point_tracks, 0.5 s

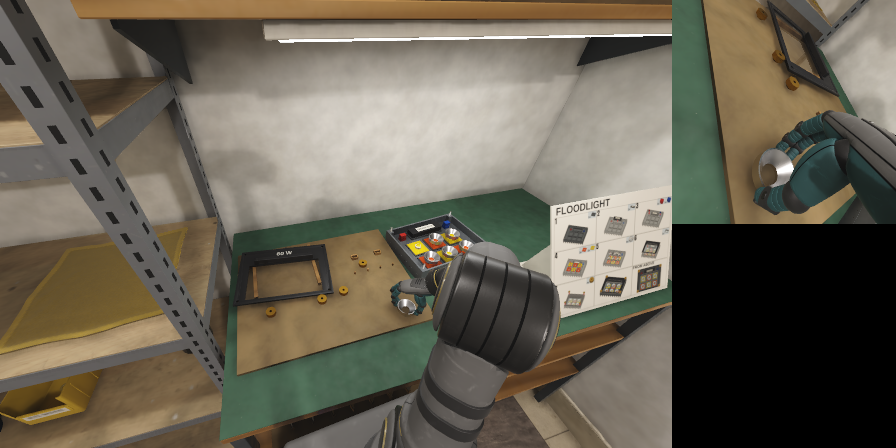R 183 216 678, 0 79 61, -83 -35 45, 41, tips 13 12 104, 18 66 105, 3 66 105. Base. Camera 619, 0 -79 -62
0: (413.8, 274.9, 0.604)
1: (416.6, 311.4, 0.664)
2: (394.4, 300.0, 0.691)
3: (0.013, 0.012, 0.104)
4: (0.018, 0.066, 0.105)
5: (0.003, 0.066, 0.105)
base: (0.000, 0.000, 0.000)

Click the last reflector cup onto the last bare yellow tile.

0: (421.8, 241.8, 0.585)
1: (419.8, 282.2, 0.646)
2: (404.8, 272.1, 0.672)
3: (0.014, 0.026, 0.102)
4: (0.017, 0.057, 0.104)
5: (0.003, 0.061, 0.104)
